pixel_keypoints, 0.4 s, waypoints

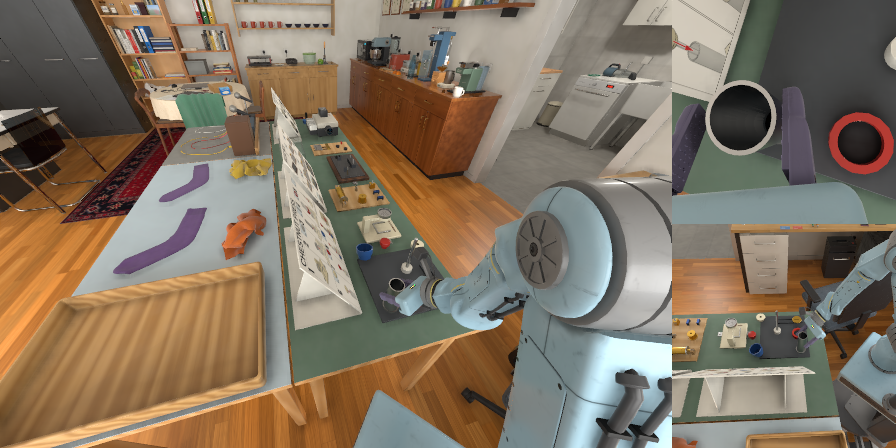R 175 161 606, -50 4 87, 78 -41 47, 58. Base. Camera 1425, 0 -74 -67

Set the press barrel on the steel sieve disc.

R603602499560592519566583480 B500499500
